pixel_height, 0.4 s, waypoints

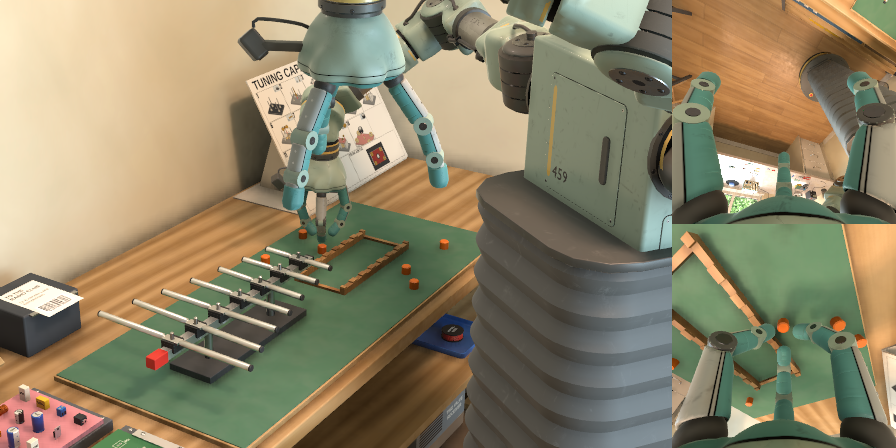R -18 850 1911, 0 100 0, 4 0 100, 25, tips 0 -20 146, 18 10 147, -17 10 147. L 16 371 975, 0 100 0, -38 0 92, 142, tips 0 82 147, 71 -41 147, -71 -41 147. Base. Camera 906, 0 40 92, 100 -1 0

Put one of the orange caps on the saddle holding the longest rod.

R321243028499499500499t500500500i500500500m500500500 L349169535500500500500 B500500500
